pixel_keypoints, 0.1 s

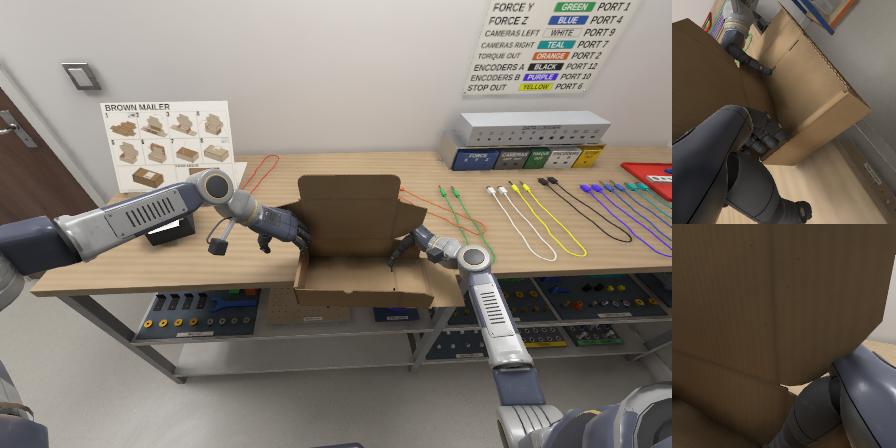R 131 36 734, -71 27 65, -14 -96 25, 96, tips 12 -29 114, 21 104 125, 4 106 125, -12 107 121, -28 104 102. L -125 63 654, -3 55 83, -100 -1 -2, 72, tips 15 -3 124, 21 -90 125, 4 -90 125, -13 -91 121, -27 -92 108. Base. Head -5 44. Camera 1473, 0 -72 -70

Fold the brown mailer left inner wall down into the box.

R593493489561551477549492497t492504502i500502500m500500500r500500500l500500500 L450503553437547535475547535t500500500i500499500m500500500r500500500l500499500 B500500500
